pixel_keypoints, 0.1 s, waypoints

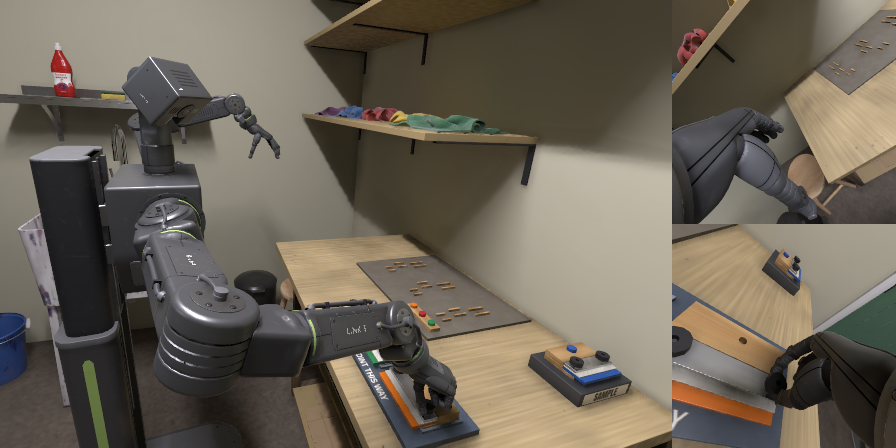R 169 327 647, -5 95 31, 100 4 7, 5, tips 3 26 105, 23 51 106, 6 37 61, -8 34 54, -18 33 49. L -263 -249 1310, -6 95 31, -92 7 -39, 81, tips 13 10 103, 18 -89 104, 3 -90 105, -11 -90 102, -24 -88 86. Base. Camera 559, 6 -95 -31

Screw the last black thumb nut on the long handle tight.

R601684499586767501597767500t512510497i493489495r500500500l500500500 L428347500414397500441397500 B500500500
